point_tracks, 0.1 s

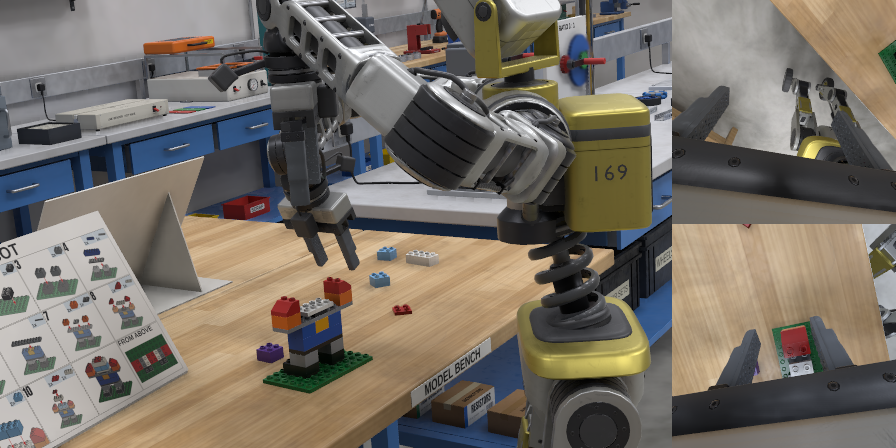R 1 57 1795, 33 79 51, 78 7 -62, 54. L -35 -47 1301, 8 97 23, 9 -24 97, 110. Base. Camera 628, -8 -97 -23
0: (310.1, 198.1, 1.734)
1: (317.6, 256.0, 1.818)
2: (353.8, 260.4, 1.772)
10: (295.4, 80.0, 1.274)
11: (310.9, 172.1, 1.364)
12: (298.5, 194.6, 1.238)
base: (0.000, 0.000, 0.000)

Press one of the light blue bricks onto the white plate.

0: (315.2, 184.5, 1.777)
1: (320.8, 242.2, 1.861)
2: (357.0, 245.8, 1.816)
10: (295.7, 79.8, 1.274)
11: (311.1, 172.0, 1.364)
12: (298.7, 194.3, 1.239)
